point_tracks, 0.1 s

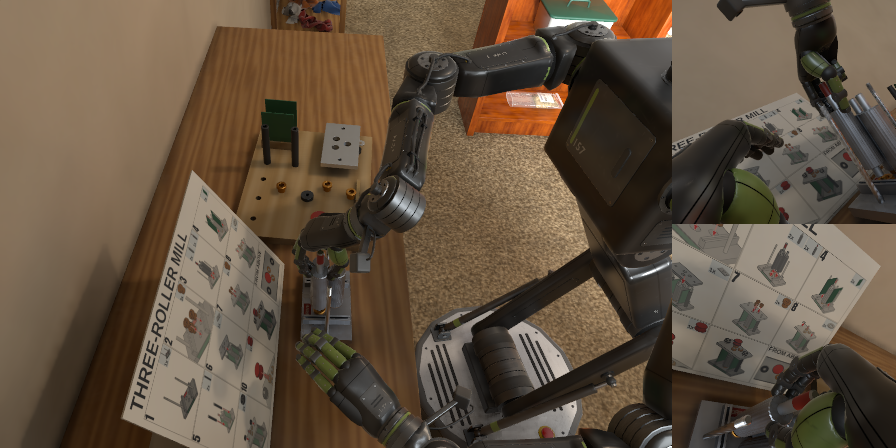R -27 83 849, -5 67 74, -94 -29 20, 23, tips 15 29 123, 24 66 125, 7 67 125, -10 43 56, -22 42 51. L -8 222 785, -57 -7 82, 44 82 37, 96, tips 15 12 123, 21 -106 124, 4 -106 125, -13 -107 122, -28 -104 102. Base. Camera 839, 5 -67 -74
0: (321.5, 224.4, 0.760)
1: (331.2, 274.4, 0.844)
2: (308.2, 266.8, 0.853)
3: (0.015, 0.029, 0.123)
4: (0.024, 0.066, 0.125)
5: (0.007, 0.067, 0.125)
6: (-0.010, 0.043, 0.056)
7: (-0.022, 0.042, 0.051)
10: (377.8, 386.6, 0.687)
11: (345.5, 386.2, 0.806)
12: (313.4, 334.8, 0.763)
13: (0.015, 0.012, 0.123)
14: (0.021, -0.106, 0.124)
15: (0.004, -0.106, 0.125)
16: (-0.013, -0.107, 0.122)
17: (-0.028, -0.104, 0.102)
base: (0.000, 0.000, 0.000)

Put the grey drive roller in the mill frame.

0: (322.4, 222.9, 0.762)
1: (327.9, 271.7, 0.848)
2: (312.9, 266.7, 0.853)
3: (0.018, 0.060, 0.111)
4: (0.022, 0.048, 0.119)
5: (0.006, 0.052, 0.118)
6: (-0.010, 0.042, 0.056)
7: (-0.021, 0.042, 0.051)
10: (378.1, 386.5, 0.686)
11: (345.7, 386.3, 0.806)
12: (313.6, 334.7, 0.763)
